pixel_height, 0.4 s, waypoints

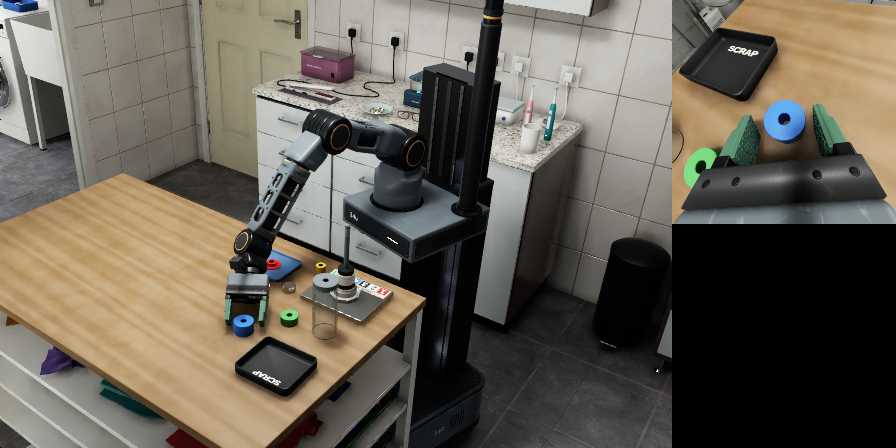R -183 974 1278, -2 51 -86, -100 1 3, 66. Base. Camera 1001, 1 49 87, 100 -3 0

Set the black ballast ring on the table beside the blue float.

R259288062499479500500 B500500500
